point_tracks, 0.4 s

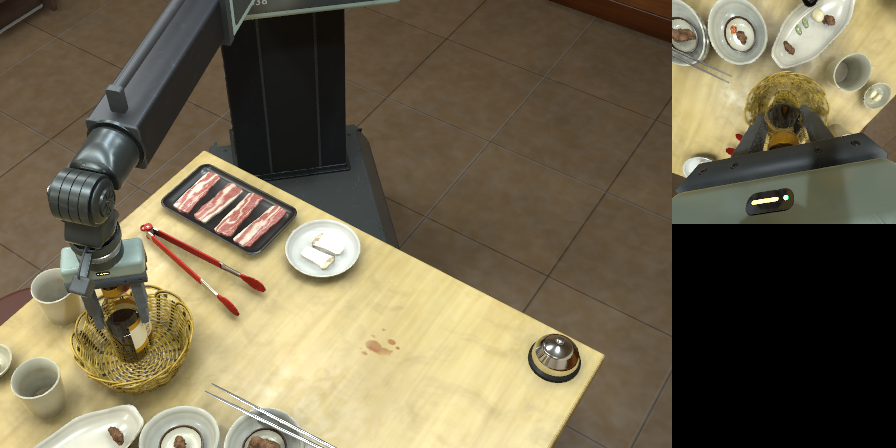R -321 137 1307, 2 67 74, -99 14 -10, 55. Camera 1220, -2 -67 -74
0: (103.6, 263.6, 1.218)
1: (145.9, 310.7, 1.311)
2: (95.3, 318.1, 1.303)

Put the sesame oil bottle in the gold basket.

0: (110.6, 284.7, 1.254)
1: (148.1, 329.6, 1.346)
2: (105.5, 335.9, 1.340)
